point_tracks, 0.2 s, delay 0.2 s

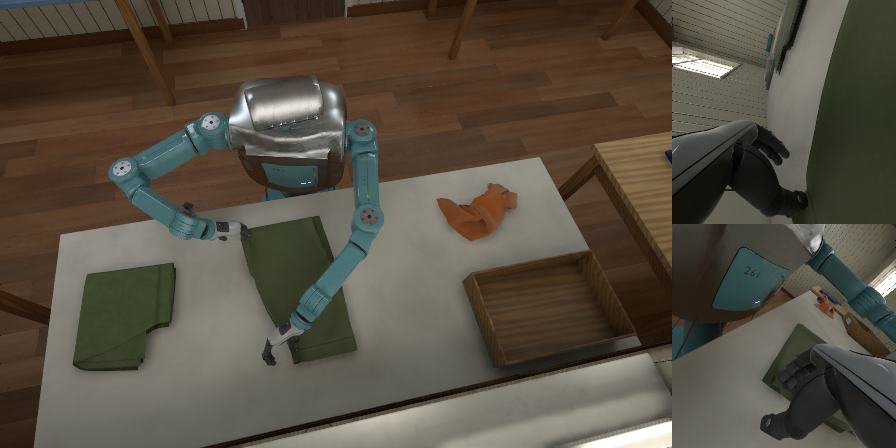R -346 43 1291, -4 37 93, 98 -17 12, 50, tips 15 15 125, 21 80 126, 4 79 125. L -156 390 1123, 1 87 50, 94 -19 30, 50, tips 15 -14 124, 21 -79 125, 4 -79 126. Base. Camera 1208, 3 -45 -89
0: (225.5, 222.5, 1.179)
1: (223.0, 237.4, 1.287)
2: (243.7, 233.7, 1.295)
3: (0.015, 0.015, 0.125)
4: (0.021, 0.080, 0.126)
5: (0.004, 0.079, 0.125)
10: (278.9, 325.1, 1.063)
11: (294.0, 351.3, 1.133)
12: (270.7, 358.1, 1.113)
13: (0.015, -0.014, 0.124)
14: (0.021, -0.079, 0.125)
15: (0.004, -0.079, 0.126)
base: (0.000, 0.000, 0.000)

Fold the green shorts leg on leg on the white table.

0: (223.2, 223.4, 1.178)
1: (220.9, 238.2, 1.286)
2: (241.5, 234.6, 1.294)
3: (0.015, 0.014, 0.125)
4: (0.021, 0.078, 0.126)
10: (277.2, 325.1, 1.064)
11: (291.9, 351.8, 1.133)
12: (268.7, 358.6, 1.111)
13: (0.015, -0.015, 0.125)
15: (0.004, -0.079, 0.125)
